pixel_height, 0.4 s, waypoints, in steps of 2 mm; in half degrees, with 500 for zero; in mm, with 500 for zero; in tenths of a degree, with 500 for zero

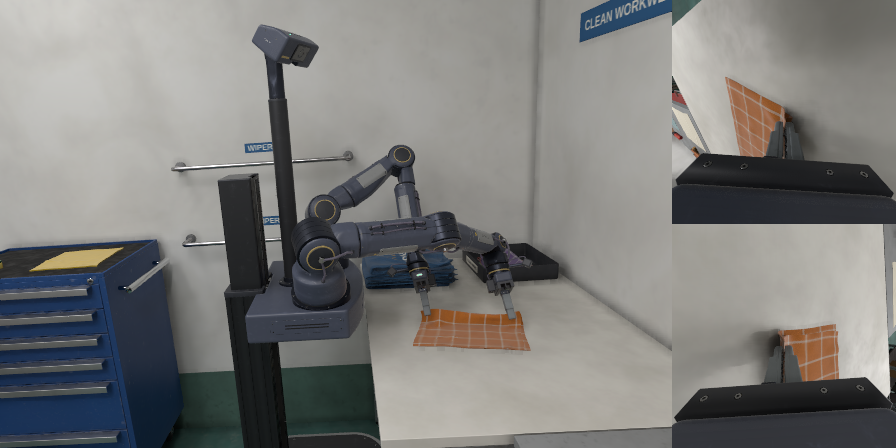R 482 591 1235, 8 82 -57, -20 -55 -81, 3. L 245 591 1293, 7 82 -57, 20 54 82, 3. Base. Camera 1420, -1 22 98, 100 7 0

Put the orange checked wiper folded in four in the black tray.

R511313418500500500532 L426310419500500500532
